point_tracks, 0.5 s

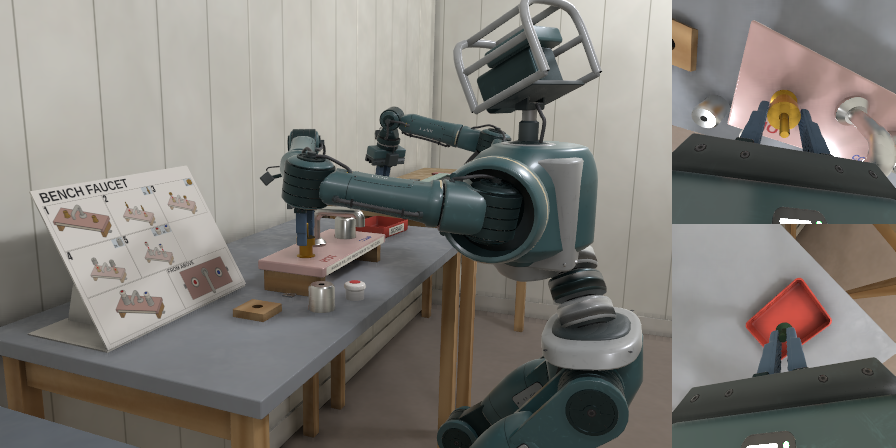R 135 -118 1970, -13 90 42, 87 -9 48, 9. L -67 31 1439, 0 98 20, 26 -20 95, 41. Base. Camera 434, 0 -98 -20
0: (386.1, 146.4, 1.920)
1: (375.5, 184.3, 1.963)
2: (383.6, 183.6, 1.977)
10: (303.9, 183.1, 1.415)
11: (308.7, 233.8, 1.468)
12: (300.4, 239.8, 1.410)
base: (0.000, 0.000, 0.000)

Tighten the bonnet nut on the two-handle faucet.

0: (386.1, 146.4, 1.920)
1: (376.7, 184.1, 1.965)
2: (382.4, 183.7, 1.975)
10: (304.0, 183.1, 1.414)
11: (310.2, 233.0, 1.477)
12: (299.0, 240.8, 1.401)
